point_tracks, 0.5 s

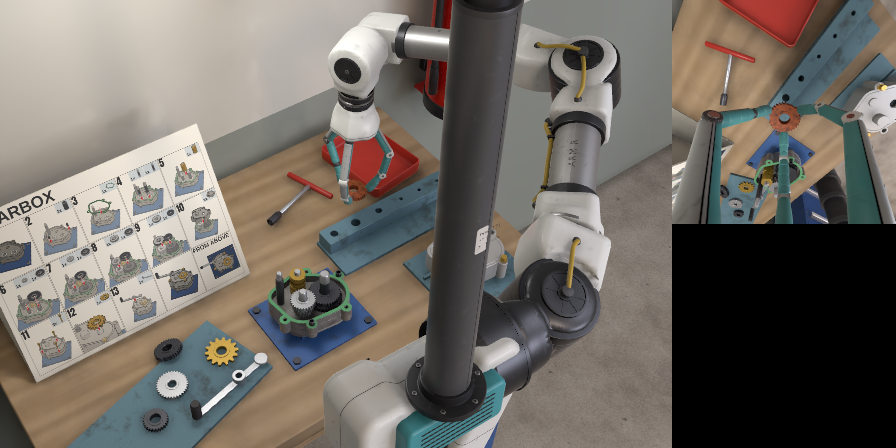R 31 -66 1694, -1 68 73, 68 54 -50, 43, tips 0 -28 199, 25 15 200, -24 13 199. Base. Camera 1342, 1 -68 -74
0: (353.6, 137.8, 1.607)
1: (340.3, 178.2, 1.710)
2: (364.1, 196.2, 1.678)
3: (0.000, -0.028, 0.199)
4: (0.025, 0.015, 0.200)
5: (-0.024, 0.013, 0.199)
base: (0.000, 0.000, 0.000)

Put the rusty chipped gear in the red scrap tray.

0: (375.5, 100.8, 1.745)
1: (364.6, 141.6, 1.846)
2: (381.6, 153.9, 1.822)
3: (0.000, -0.022, 0.198)
4: (0.017, 0.010, 0.198)
5: (-0.017, 0.009, 0.198)
